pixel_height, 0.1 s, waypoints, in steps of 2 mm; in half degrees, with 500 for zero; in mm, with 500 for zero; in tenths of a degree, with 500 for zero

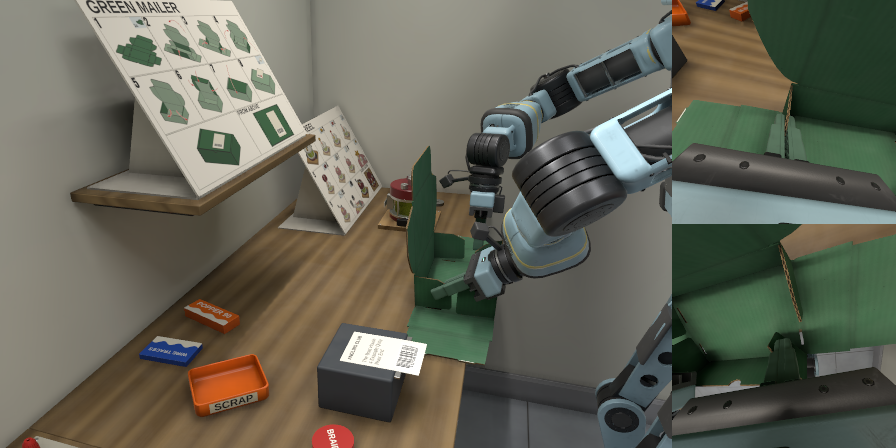R 306 476 1037, -6 98 -17, 31 18 93, 0. L 188 491 861, -78 55 30, 36 1 93, 2. Base. Camera 1286, -1 38 93, 100 2 0

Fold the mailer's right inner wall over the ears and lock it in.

R479222425505502514513 L438293395499499501498 B500500500
